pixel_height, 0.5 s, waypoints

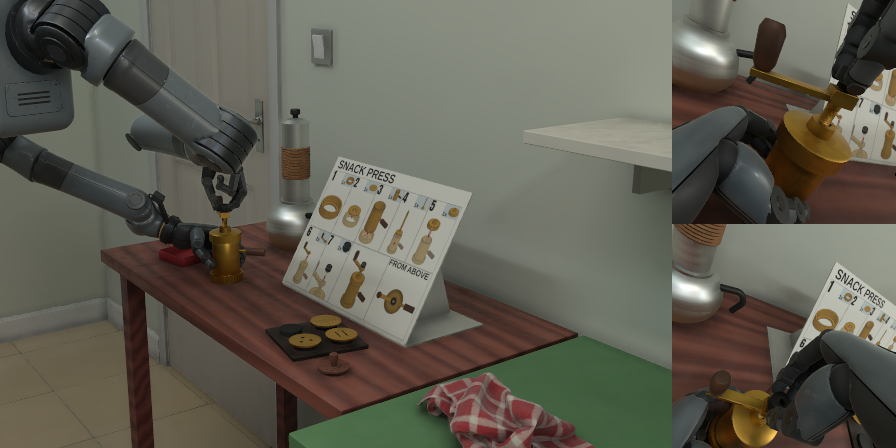R -234 448 1794, 0 100 0, 100 0 6, 13, tips 17 30 124, 25 60 125, 6 58 124, -14 43 57. L -237 574 1796, 54 47 -70, -79 0 -61, 49, tips 17 -13 123, 26 -79 125, 6 -80 125, -14 -43 57. Base. Camera 616, 0 27 96, 100 0 0

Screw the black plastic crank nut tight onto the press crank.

R223202169499488500505t500497500i500502500m500503501r500500500 L225259042500500500485t505457487i498522495m500523494r500500500 B500500500
